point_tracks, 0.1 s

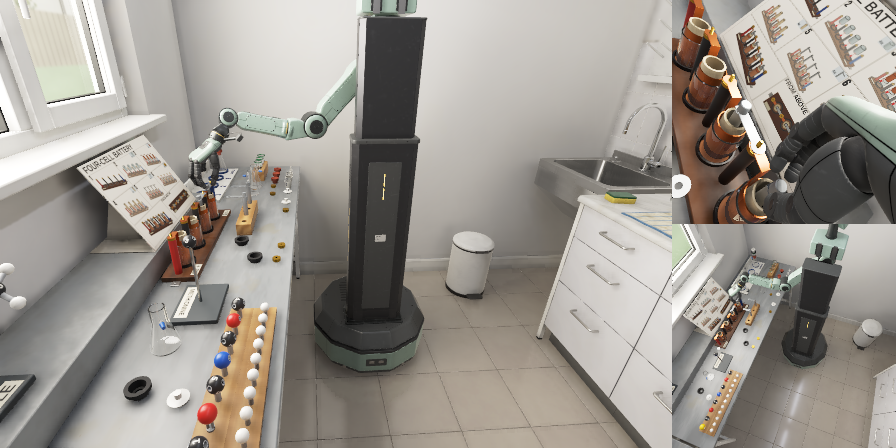R -499 -161 1376, -3 90 43, -72 28 -63, 23, tips 19 35 149, 31 76 150, 8 77 150, -13 48 75. Base. Camera 627, 1 -90 -44
0: (202.4, 151.0, 1.325)
1: (211.6, 180.5, 1.390)
2: (201.2, 182.7, 1.363)
3: (0.019, 0.035, 0.149)
4: (0.031, 0.076, 0.150)
5: (0.008, 0.077, 0.150)
6: (-0.013, 0.048, 0.075)
base: (0.000, 0.000, 0.000)

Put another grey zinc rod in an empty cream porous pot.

0: (204.8, 146.1, 1.315)
1: (213.4, 176.0, 1.381)
2: (203.9, 178.3, 1.352)
3: (0.020, 0.036, 0.149)
4: (0.031, 0.077, 0.150)
6: (-0.013, 0.048, 0.078)
